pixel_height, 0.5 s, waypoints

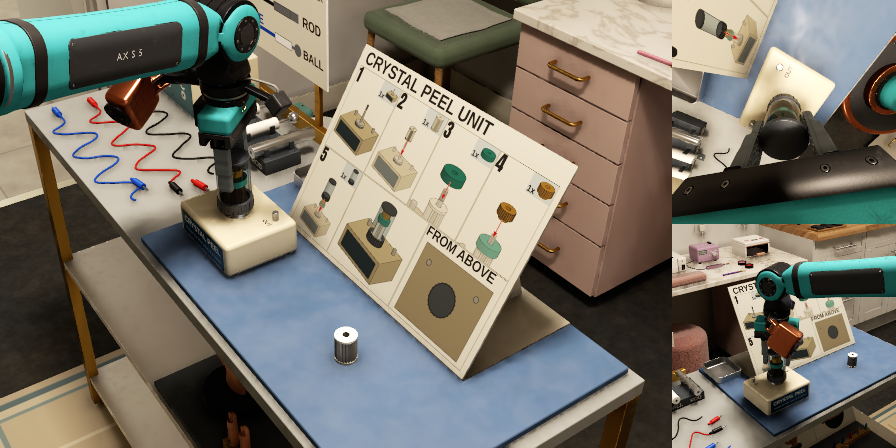R -151 682 1093, 0 100 0, -25 0 -97, 50. Camera 820, 0 58 82, 100 0 0

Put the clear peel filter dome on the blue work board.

R229117227499541500490
